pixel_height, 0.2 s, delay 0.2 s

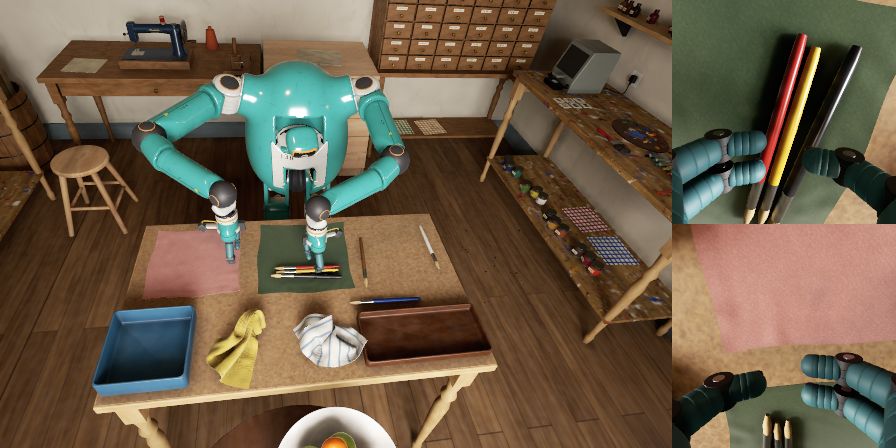R -250 915 806, 0 100 0, -13 0 99, 24, tips 0 -21 130, 12 20 131, -12 20 131. L -3 961 823, -2 100 0, 33 1 -94, 25, tips 0 21 129, 12 -20 130, -12 -20 130. Base. Camera 1000, 5 69 72, 100 -7 0

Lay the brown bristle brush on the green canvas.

R232253085500500500501t500500500i500500500m500500500 L325260041500471500499t500499500i500500500m500500500 B500500500
